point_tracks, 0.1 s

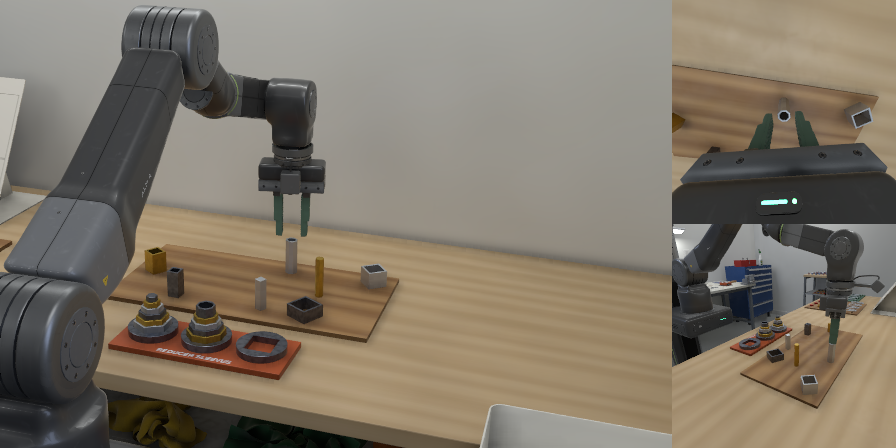R -77 7 1557, -3 93 36, 100 4 -3, 32. Base. Camera 1476, 3 -93 -37
0: (291.6, 161.0, 1.514)
1: (276.1, 226.4, 1.558)
2: (305.6, 227.6, 1.557)
base: (0.000, 0.000, 0.000)

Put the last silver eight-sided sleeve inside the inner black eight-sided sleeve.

0: (292.2, 163.2, 1.514)
1: (276.5, 228.2, 1.559)
2: (306.1, 229.6, 1.558)
